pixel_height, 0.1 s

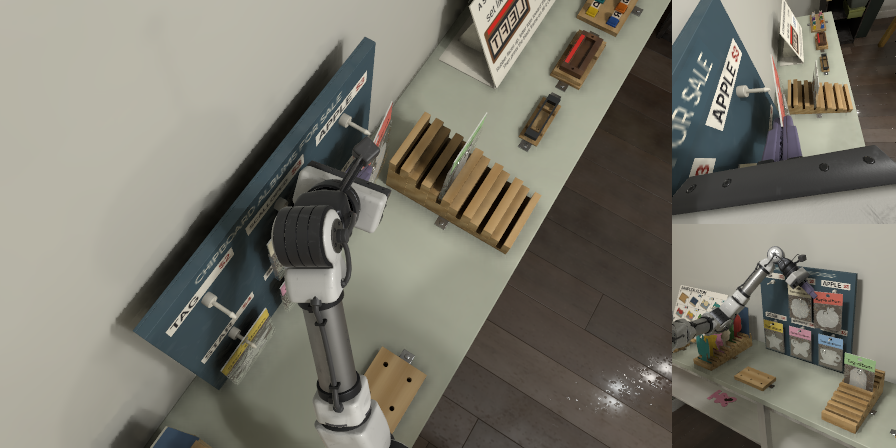R 33 777 389, 30 67 68, 92 -1 -39, 1. Base. Camera 1162, 0 93 37, 100 0 0

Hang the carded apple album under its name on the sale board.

R356168387500496501499 B500500500
